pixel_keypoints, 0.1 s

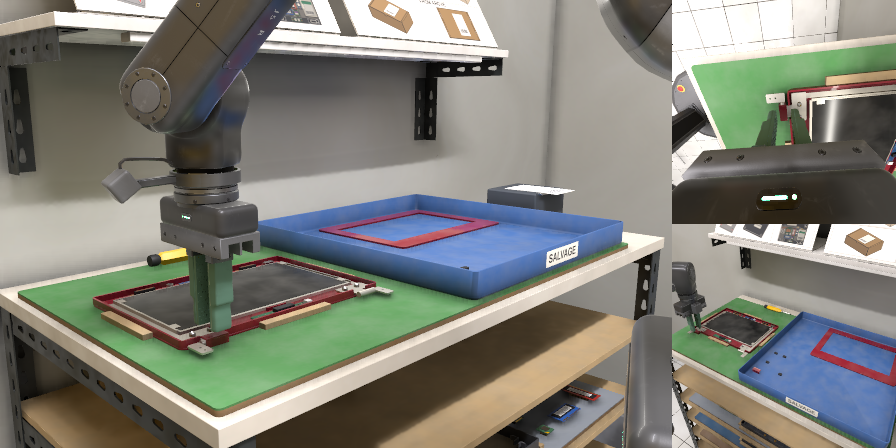R -128 94 667, 1 98 20, -70 -14 70, 20. Base. Camera 1064, 0 -98 -20

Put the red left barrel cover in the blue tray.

R372464500388641500367627500 B500500500
